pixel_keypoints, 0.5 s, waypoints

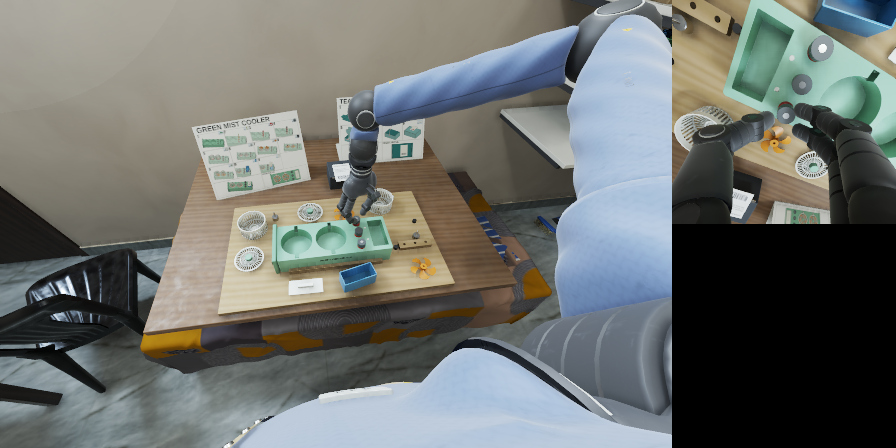R 73 -36 884, 0 65 76, -86 40 -33, 24, tips 0 -24 176, 15 22 178, -15 22 178. Base. Head -18 50. Camera 1594, 0 -64 -77

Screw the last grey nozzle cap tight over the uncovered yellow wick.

R522443500519473512519491489t500500500i500500500m500500500 B500500500 E499500
